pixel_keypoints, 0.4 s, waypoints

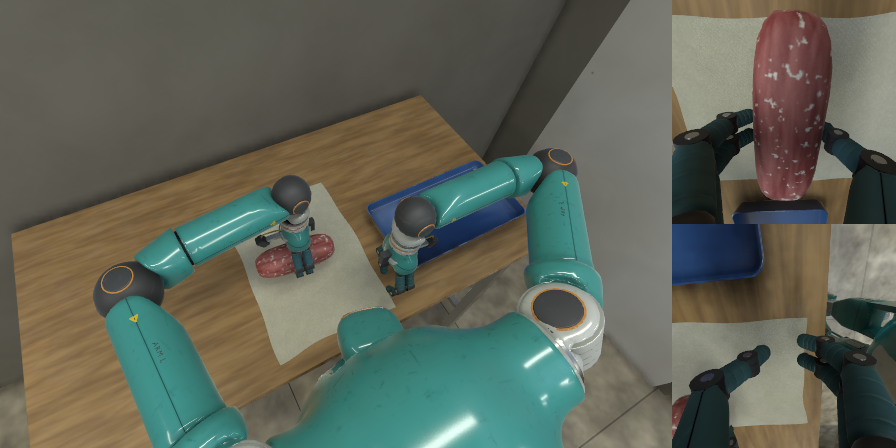R 121 121 848, -7 57 82, 43 76 -49, 28, tips 0 -23 145, 12 22 146, -12 22 146. L -90 74 877, -4 54 84, -37 -79 49, 64, tips 0 43 146, 12 -37 147, -12 -38 147. Base. Camera 869, 4 -54 -84

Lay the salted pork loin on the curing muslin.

R558549507543576504551599508t500500500i500500500m500500500 L472523554468543542479577554t500483498i500514498m500514498 B500500500
